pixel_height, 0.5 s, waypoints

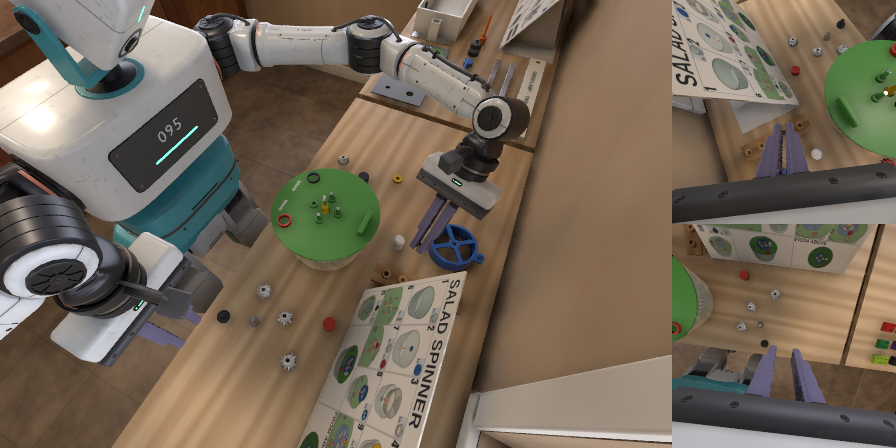R -226 482 115, 0 100 0, -45 0 -89, 25. L 155 573 294, -32 88 -34, -72 1 69, 6. Base. Camera 745, -1 86 51, 100 1 0

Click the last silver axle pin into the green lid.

R181327263 L370207221501582501494 B500500500
